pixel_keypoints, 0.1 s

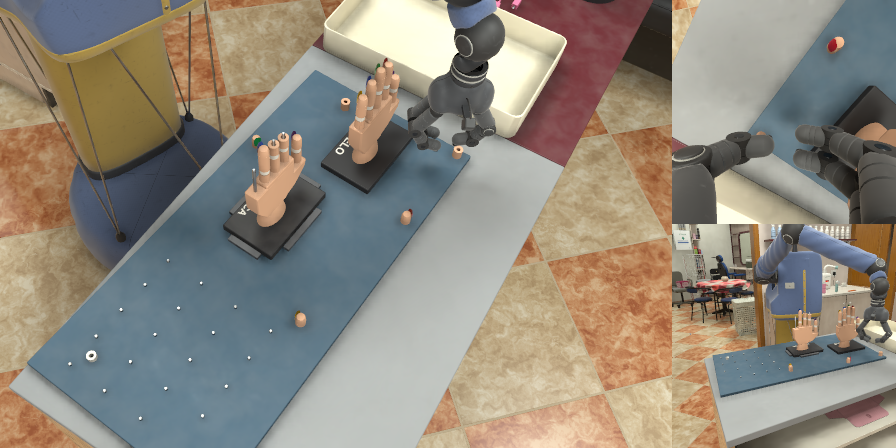R 204 -152 1289, -7 52 85, -100 -4 -5, 21, tips 0 -22 158, 15 21 160, -15 21 160. Camera 1101, 6 -52 -85

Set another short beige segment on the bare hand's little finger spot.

R633311527630377524609372526t500500500i500500499m500500500
